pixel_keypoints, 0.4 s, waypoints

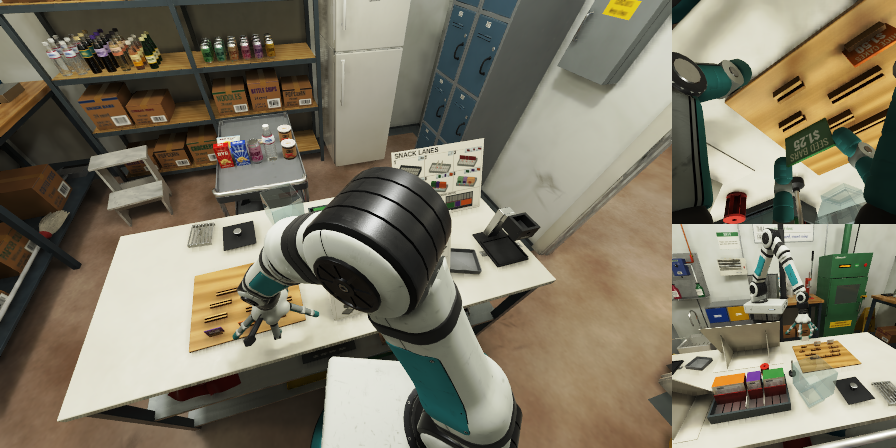R -178 263 768, -5 53 85, -27 -82 50, 88, tips 0 -52 147, 113 -37 129, 31 42 147, -31 42 147, -113 -37 129. Base. Camera 854, 0 -65 -76

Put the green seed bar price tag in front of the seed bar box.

R429558517438604522434561511t500500500i500500500m495499499r505499499l500500500 B500500500
